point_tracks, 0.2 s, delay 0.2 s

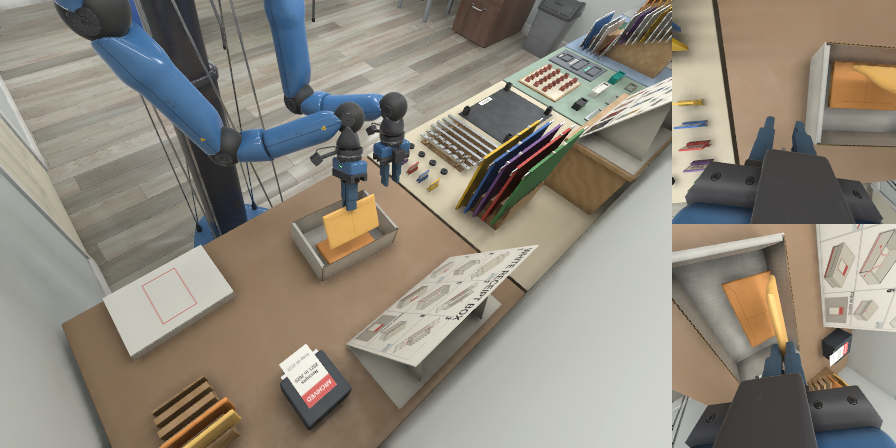R 36 -52 946, 2 92 40, 50 33 -80, 8. L 165 -135 1076, 6 78 62, -90 31 -30, 28. Base. Camera 914, 7 -58 -81
0: (348.2, 159.3, 0.899)
1: (345.6, 202.1, 0.958)
2: (351.3, 205.2, 0.935)
10: (390.7, 142.0, 1.002)
11: (382.5, 180.7, 1.069)
12: (395.9, 176.5, 1.084)
base: (0.000, 0.000, 0.000)

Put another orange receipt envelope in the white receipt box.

0: (352.2, 180.7, 0.930)
1: (345.1, 217.8, 1.007)
2: (357.5, 226.3, 0.958)
10: (390.8, 142.2, 1.002)
11: (382.5, 180.8, 1.069)
12: (396.0, 176.6, 1.084)
